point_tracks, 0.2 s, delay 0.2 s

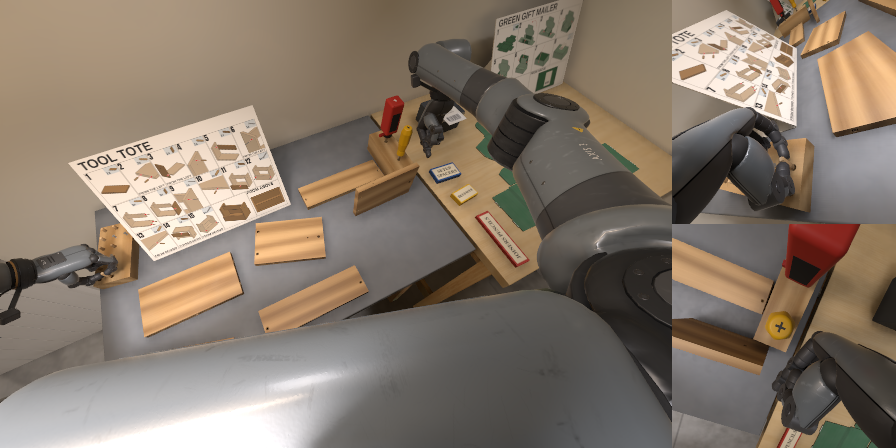R 265 -201 714, 12 99 7, -9 -6 99, 0, tips 23 44 80, 24 47 124, 6 44 75, -13 40 67. L -598 128 665, 4 43 90, -63 71 -32, 0, tips 17 -35 107, 25 -53 109, 6 -45 64, -13 -42 58. Base. Head -9 62. Camera 698, 0 -46 -89
0: (425.6, 107.3, 0.706)
1: (431.4, 150.3, 0.704)
2: (428.1, 151.9, 0.724)
3: (0.023, 0.044, 0.080)
4: (0.024, 0.047, 0.124)
5: (0.006, 0.044, 0.075)
6: (-0.013, 0.040, 0.067)
10: (59.4, 257.9, 0.557)
11: (102.3, 275.1, 0.662)
12: (109.4, 269.2, 0.668)
13: (0.017, -0.035, 0.107)
14: (0.025, -0.053, 0.109)
15: (0.006, -0.045, 0.064)
16: (-0.013, -0.042, 0.058)
base: (0.000, 0.000, 0.000)
head: (-0.159, 1.089)

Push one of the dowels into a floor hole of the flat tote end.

3: (0.024, 0.044, 0.080)
10: (54.4, 255.8, 0.547)
11: (98.8, 273.6, 0.652)
12: (106.0, 267.6, 0.658)
13: (0.019, -0.038, 0.106)
14: (0.025, -0.050, 0.107)
16: (-0.013, -0.041, 0.058)
